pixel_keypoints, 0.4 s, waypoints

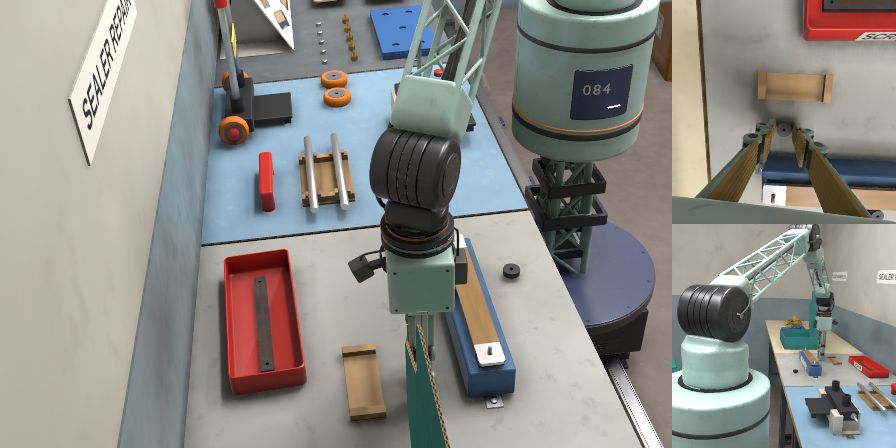R 119 207 1141, 8 80 59, 0 -60 80, 34. Camera 1684, -8 -80 -59

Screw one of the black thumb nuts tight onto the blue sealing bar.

R581619498583727505581700491
